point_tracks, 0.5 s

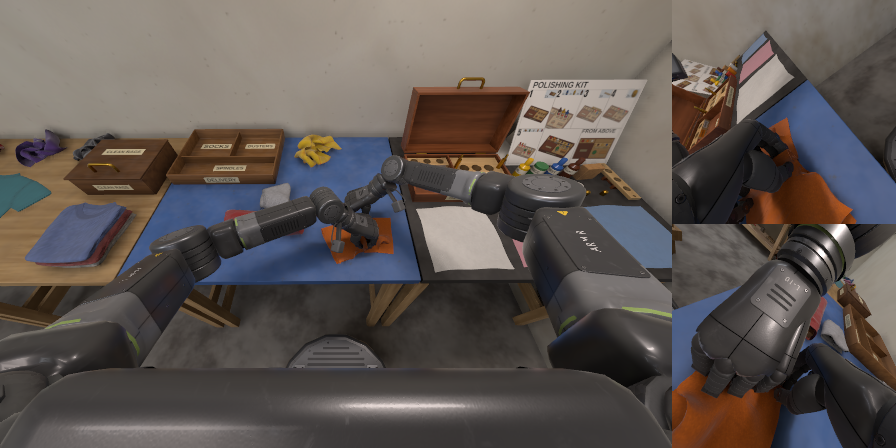R 65 -10 746, 0 58 82, -100 7 -5, 1, tips 15 39 124, 21 57 125, 5 54 126, -13 49 122, -28 51 110. L 83 67 697, 0 55 83, -100 7 -4, 0, tips 16 -42 122, 21 -58 125, 4 -56 125, -12 -53 122, -28 -54 109. Base. Head 0 54. Camera 625, 0 -58 -82
0: (357.4, 195.5, 0.648)
1: (357.8, 219.7, 0.746)
2: (351.4, 220.1, 0.745)
3: (0.015, 0.039, 0.124)
4: (0.021, 0.057, 0.125)
5: (0.005, 0.054, 0.126)
6: (-0.013, 0.049, 0.122)
7: (-0.028, 0.051, 0.110)
10: (365.8, 223.2, 0.597)
11: (358.4, 244.6, 0.697)
12: (364.8, 244.1, 0.698)
13: (0.016, -0.042, 0.122)
14: (0.021, -0.058, 0.125)
15: (0.004, -0.056, 0.125)
16: (-0.012, -0.053, 0.122)
17: (-0.028, -0.054, 0.109)
base: (0.000, 0.000, 0.000)
head: (0.000, 0.951)

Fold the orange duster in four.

0: (358.1, 194.5, 0.638)
1: (357.9, 218.2, 0.739)
2: (351.9, 218.6, 0.738)
3: (0.017, 0.061, 0.116)
4: (0.020, 0.047, 0.121)
5: (0.005, 0.047, 0.122)
10: (365.8, 223.7, 0.593)
11: (357.8, 244.0, 0.694)
12: (364.2, 243.5, 0.695)
13: (0.018, -0.055, 0.117)
14: (0.020, -0.046, 0.121)
15: (0.004, -0.051, 0.123)
16: (-0.012, -0.052, 0.122)
17: (-0.028, -0.053, 0.109)
